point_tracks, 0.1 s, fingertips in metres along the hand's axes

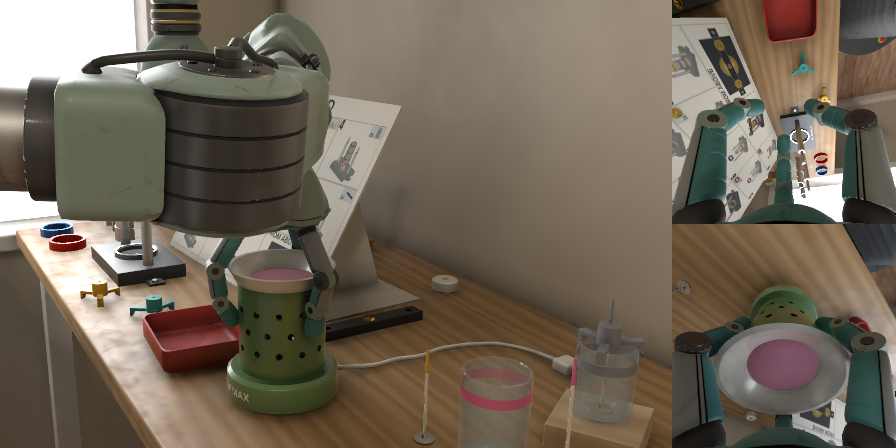R -55 84 769, -1 97 26, -69 -20 70, 80, tips 0 -49 147, 41 23 147, -43 24 147. L -194 -86 976, -1 97 25, -67 18 -72, 52, tips 0 34 147, 29 -17 147, -29 -17 147. Base. Camera 368, 1 -97 -25
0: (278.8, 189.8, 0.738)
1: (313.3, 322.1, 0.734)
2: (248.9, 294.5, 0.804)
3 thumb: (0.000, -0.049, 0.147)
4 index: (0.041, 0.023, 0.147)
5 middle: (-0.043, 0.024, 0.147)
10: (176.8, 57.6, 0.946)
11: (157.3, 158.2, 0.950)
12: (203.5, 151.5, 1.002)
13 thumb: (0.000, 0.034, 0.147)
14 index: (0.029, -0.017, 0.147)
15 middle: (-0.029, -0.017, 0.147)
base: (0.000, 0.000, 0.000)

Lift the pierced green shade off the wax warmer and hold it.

0: (279.0, 185.9, 0.737)
1: (308.1, 316.1, 0.738)
2: (253.7, 293.1, 0.798)
3 thumb: (0.000, -0.025, 0.142)
4 index: (0.007, 0.005, 0.135)
5 middle: (-0.009, 0.006, 0.136)
